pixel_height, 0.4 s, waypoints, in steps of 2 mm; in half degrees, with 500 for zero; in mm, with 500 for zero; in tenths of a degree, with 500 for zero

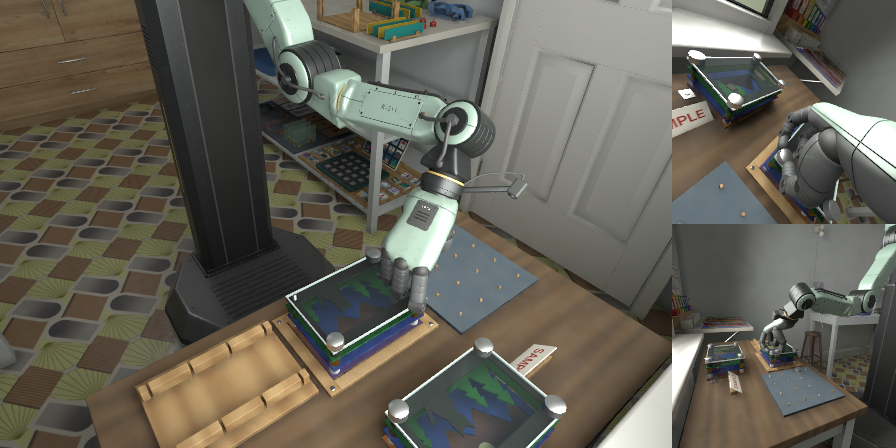R 130 515 484, 0 100 0, -61 0 -79, 3, tips 12 40 129, 33 71 131, 8 53 84, -13 50 75. Base. Camera 1304, 0 61 79, 100 -1 0

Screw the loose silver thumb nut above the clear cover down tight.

R415295394500500500497t512508496i492494495m500500500r500500499 B500500500
